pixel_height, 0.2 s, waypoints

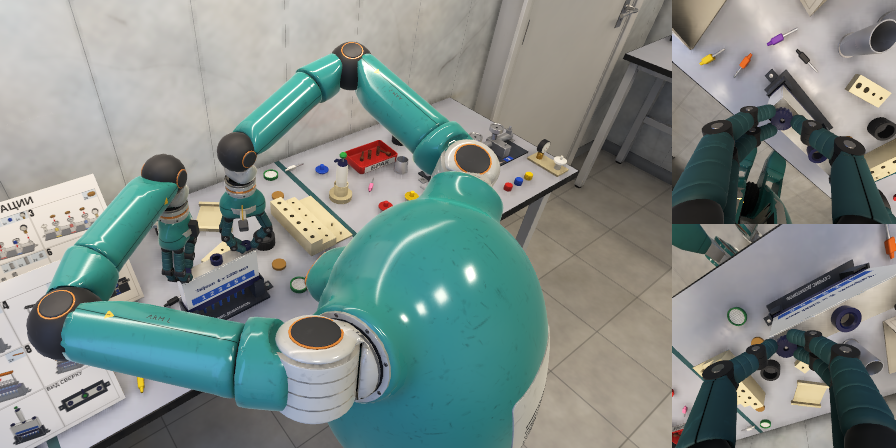R -159 754 755, 0 100 0, -98 0 -22, 13, tips 0 -16 145, 12 11 145, -12 17 147. L -272 754 676, -1 100 -1, 13 1 99, 15, tips 0 16 145, 12 -17 146, -12 -15 146. Base. Camera 924, 3 67 74, 100 -4 0

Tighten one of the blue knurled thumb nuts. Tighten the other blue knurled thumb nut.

R246242170500524500488t500514494i500494497m500484495 L185268170500500500486t500485494i500514495m500509496 B500500500
